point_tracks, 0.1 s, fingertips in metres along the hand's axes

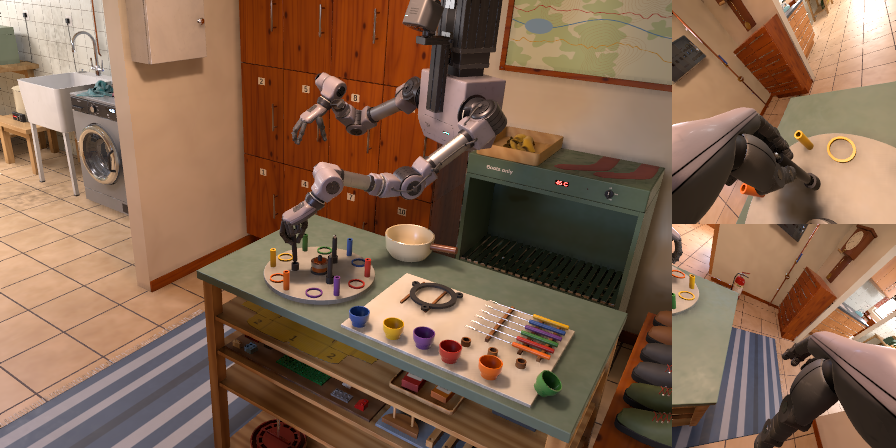R -98 -334 2307, -3 91 41, -91 14 -39, 96, tips 15 -12 123, 26 105 124, 5 106 125, -16 106 122, -40 102 103. L -132 50 1853, -3 91 41, 99 -4 16, 8, tips 15 -36 124, 21 -59 125, 5 -58 125, -12 -42 56, -28 -40 51. Base. Camera 931, 3 -91 -41
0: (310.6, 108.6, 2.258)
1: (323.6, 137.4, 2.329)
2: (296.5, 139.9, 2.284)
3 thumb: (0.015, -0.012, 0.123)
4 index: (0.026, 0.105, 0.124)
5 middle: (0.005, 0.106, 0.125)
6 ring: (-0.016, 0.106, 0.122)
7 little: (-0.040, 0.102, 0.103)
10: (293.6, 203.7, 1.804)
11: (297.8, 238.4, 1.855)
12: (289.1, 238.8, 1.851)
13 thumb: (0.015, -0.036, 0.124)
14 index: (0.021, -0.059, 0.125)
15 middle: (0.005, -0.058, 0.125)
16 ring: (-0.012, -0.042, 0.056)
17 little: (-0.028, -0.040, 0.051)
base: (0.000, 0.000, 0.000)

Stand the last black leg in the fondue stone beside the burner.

10: (295.8, 205.5, 1.802)
11: (297.6, 239.9, 1.856)
12: (291.3, 240.0, 1.852)
13 thumb: (0.017, -0.049, 0.119)
14 index: (0.021, -0.051, 0.123)
15 middle: (0.005, -0.051, 0.122)
16 ring: (-0.011, -0.041, 0.056)
17 little: (-0.027, -0.039, 0.052)
